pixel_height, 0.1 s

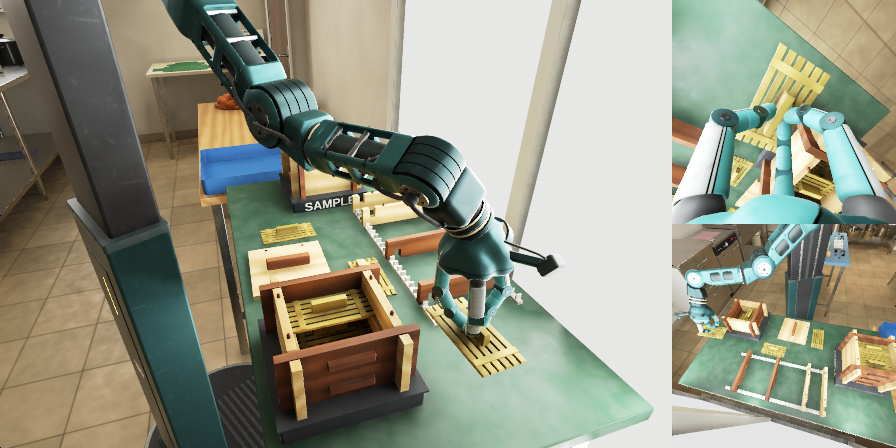R 179 410 419, 5 99 -13, -94 0 -34, 7, tips 0 -18 151, 7 4 149, -7 4 149. Base. Camera 562, -1 50 86, 100 2 0

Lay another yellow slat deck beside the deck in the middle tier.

R456297184490469496493t500526483i485492489m515492489 B500500500
